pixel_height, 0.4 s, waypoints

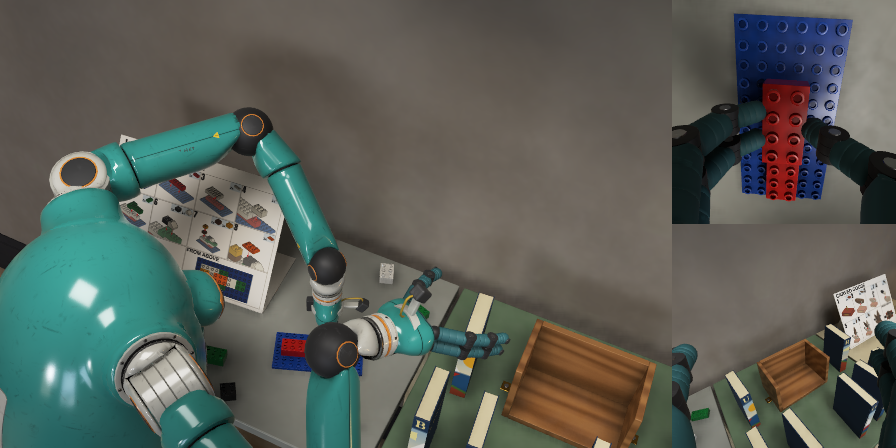R 238 903 804, 82 21 53, 53 4 -85, 126, tips 0 -75 146, 12 74 147, -12 74 147. L 64 1385 1132, 6 100 5, -6 5 -100, 25, tips 0 21 144, 12 -21 146, -12 -21 146. Base. Camera 1439, 4 68 73, 100 -6 0

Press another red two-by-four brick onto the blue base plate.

R463308535 L326343037500501499485t500469484i500525490m500525490 B500500500
